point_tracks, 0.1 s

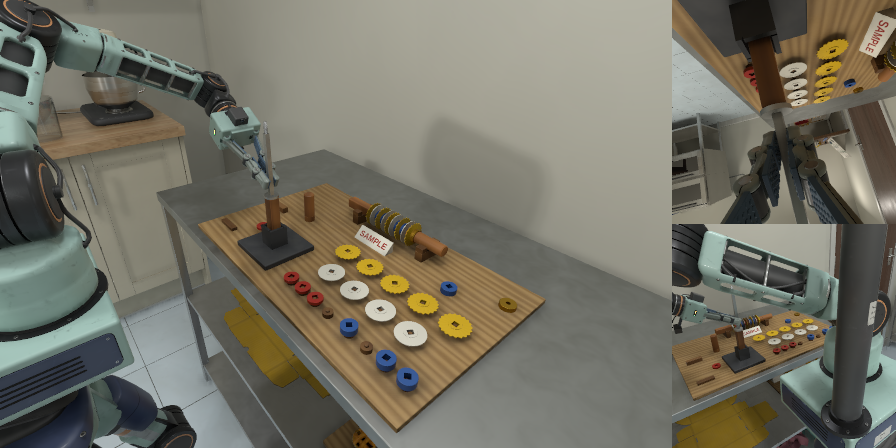R -145 -98 813, 54 77 -33, 78 -31 55, 9. Base. Camera 510, 1 -86 -50
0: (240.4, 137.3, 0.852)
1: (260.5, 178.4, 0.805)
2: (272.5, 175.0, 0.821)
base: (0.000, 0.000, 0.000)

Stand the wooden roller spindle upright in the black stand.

0: (240.5, 139.3, 0.855)
1: (262.5, 179.9, 0.811)
2: (270.7, 177.5, 0.821)
